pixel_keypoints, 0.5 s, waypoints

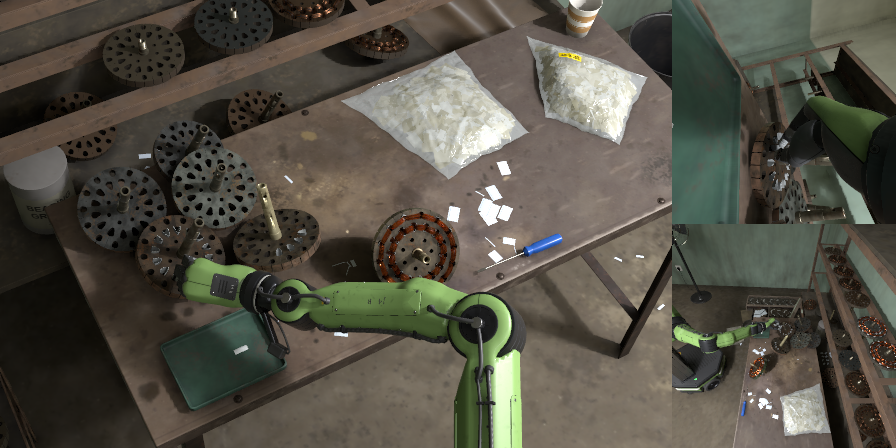R -230 82 1642, -41 -18 89, -89 -14 -44, 0, tips 15 36 125, 16 56 126, 6 44 70, -10 40 63. Camera 1447, 3 -58 -82

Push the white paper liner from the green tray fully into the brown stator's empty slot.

R376604501360579502348577502t500505499i500495499m500500500r500500501
